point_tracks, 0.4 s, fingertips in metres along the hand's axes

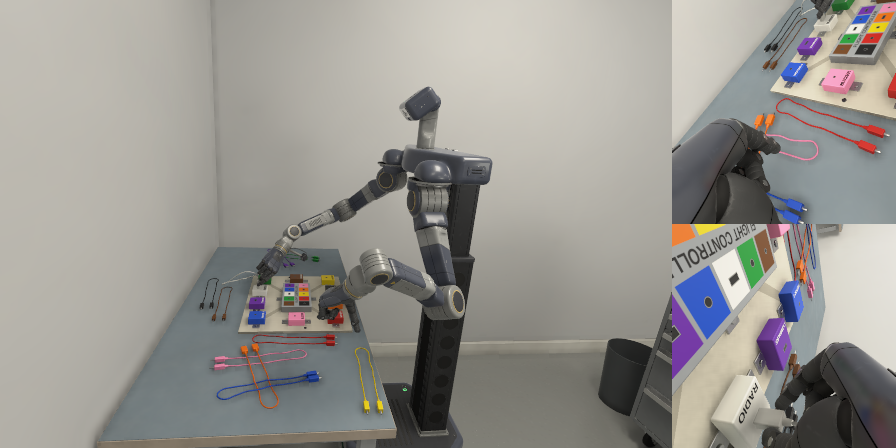R -300 229 1428, -68 73 10, 12 25 -96, 9, tips 16 29 124, 16 62 125, 7 45 62, -10 43 56, -22 42 51. L 4 265 979, 2 92 39, 87 18 -45, 71, tips 15 12 123, 15 -104 124, 6 -44 74, -10 -40 66, -22 -39 60. Base. Camera 1485, 5 -96 -27
0: (279.2, 259.0, 1.415)
1: (259.5, 279.2, 1.442)
2: (258.9, 282.2, 1.414)
3 thumb: (0.016, 0.029, 0.124)
4 index: (0.016, 0.062, 0.125)
5 middle: (0.007, 0.045, 0.062)
6 ring: (-0.010, 0.043, 0.056)
7 little: (-0.022, 0.042, 0.051)
10: (335.7, 282.7, 0.933)
11: (351.3, 325.7, 0.958)
12: (322.0, 315.7, 1.000)
13 thumb: (0.015, 0.012, 0.123)
14 index: (0.015, -0.104, 0.124)
15 middle: (0.006, -0.044, 0.074)
16 ring: (-0.010, -0.040, 0.066)
17 little: (-0.022, -0.039, 0.060)
base: (0.000, 0.000, 0.000)

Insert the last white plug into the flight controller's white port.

0: (279.9, 258.4, 1.416)
1: (260.3, 278.4, 1.446)
2: (259.6, 281.9, 1.412)
3 thumb: (0.015, 0.025, 0.124)
4 index: (0.015, 0.069, 0.126)
5 middle: (0.007, 0.043, 0.070)
6 ring: (-0.010, 0.040, 0.064)
7 little: (-0.021, 0.040, 0.056)
10: (335.5, 282.8, 0.933)
11: (351.2, 325.8, 0.959)
12: (321.8, 315.8, 1.000)
14 index: (0.016, -0.106, 0.124)
17 little: (-0.021, -0.039, 0.060)
